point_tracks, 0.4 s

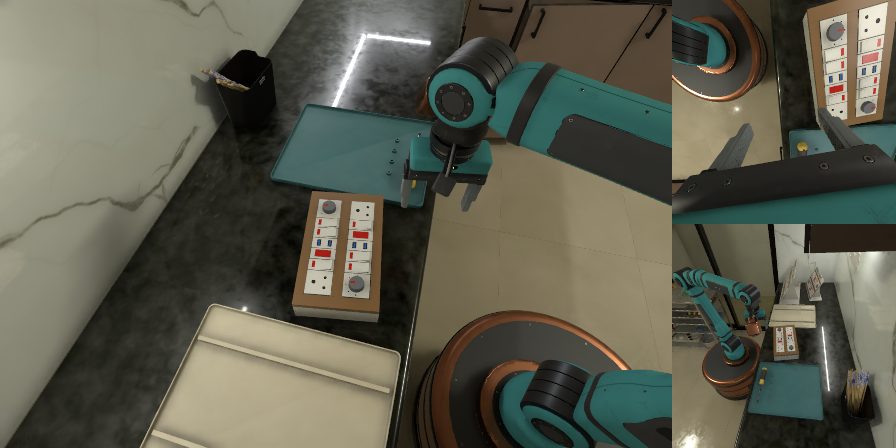R 168 -39 621, 2 57 82, -99 -7 8, 90. Base. Camera 692, -3 -57 -82
0: (450.9, 147.5, 0.523)
1: (467.6, 202.1, 0.617)
2: (401.4, 197.8, 0.626)
base: (0.000, 0.000, 0.000)

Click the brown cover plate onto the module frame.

done
